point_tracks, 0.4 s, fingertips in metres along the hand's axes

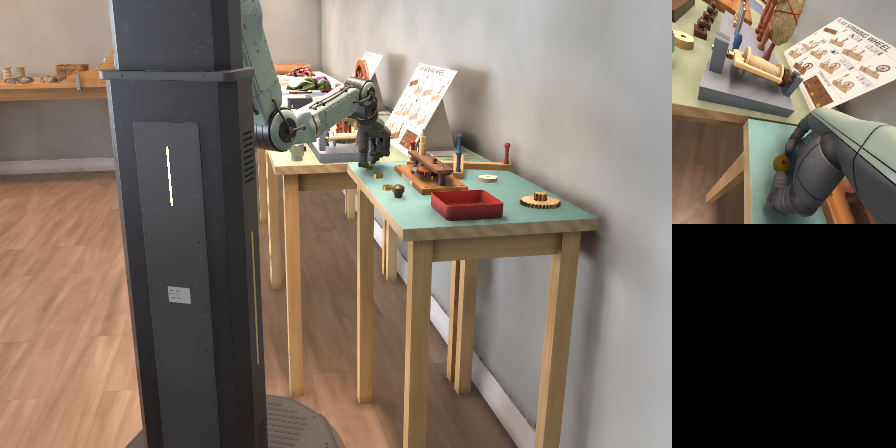R 100 -168 1961, 1 96 29, 44 -27 86, 22, tips 22 27 129, 23 83 130, 8 54 80, -13 50 71. Base. Camera 1216, -1 -96 -29
0: (369.4, 124.8, 1.926)
1: (366.4, 167.1, 1.943)
2: (372.1, 164.3, 1.979)
3 thumb: (0.022, 0.027, 0.129)
4 index: (0.023, 0.083, 0.130)
5 middle: (0.008, 0.054, 0.080)
6 ring: (-0.013, 0.050, 0.071)
base: (0.000, 0.000, 0.000)

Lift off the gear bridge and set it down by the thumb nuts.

0: (369.5, 119.0, 1.922)
1: (366.5, 161.4, 1.939)
2: (372.1, 158.8, 1.974)
3 thumb: (0.022, 0.028, 0.129)
4 index: (0.022, 0.085, 0.130)
5 middle: (0.008, 0.053, 0.088)
6 ring: (-0.013, 0.048, 0.079)
